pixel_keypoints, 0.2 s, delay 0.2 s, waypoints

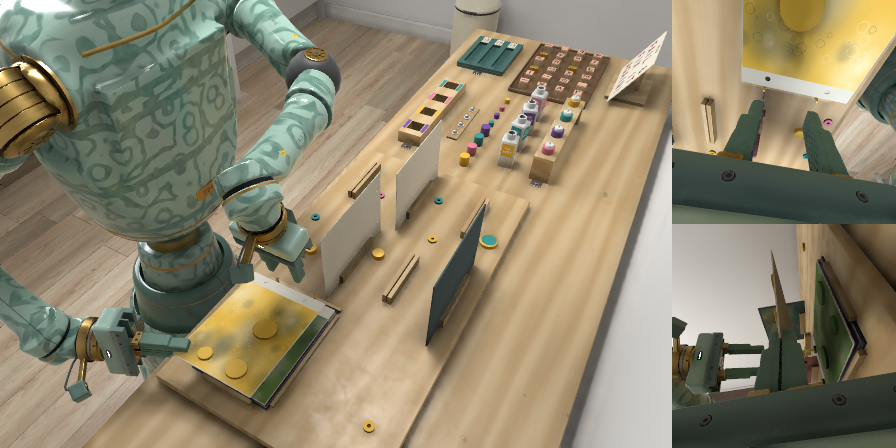R -239 191 861, 100 7 -6, -2 77 64, 0. L -81 71 887, 15 55 82, -86 -34 39, 40. Base. Camera 813, -3 -73 -69

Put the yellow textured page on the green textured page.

R280663512352666513354678512 L430503501434555500464575500 B500500500
